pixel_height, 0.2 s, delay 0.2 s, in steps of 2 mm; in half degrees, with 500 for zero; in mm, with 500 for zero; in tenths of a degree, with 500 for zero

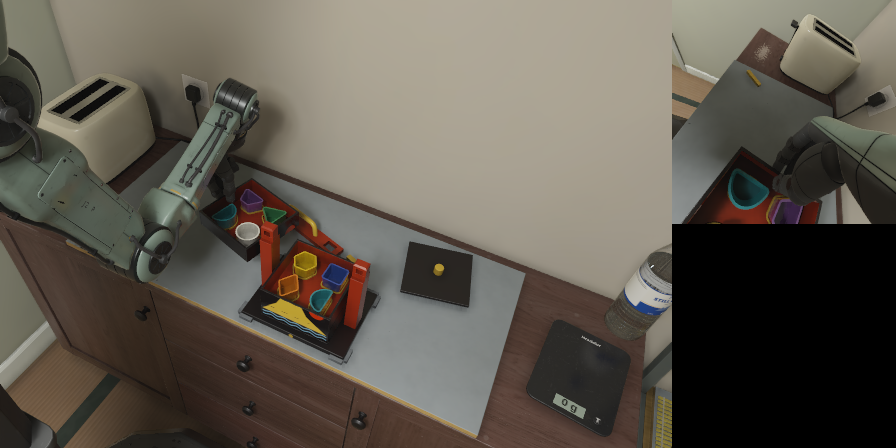R -188 861 893, 26 93 -25, -68 36 64, 1, tips 20 46 148, 31 66 149, 7 67 149, -14 50 69. Base. Camera 1798, 5 72 69, 100 -7 0

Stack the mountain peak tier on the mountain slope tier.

R258174484499536499499t502525489i498488495m499488494r500501498 B500500500
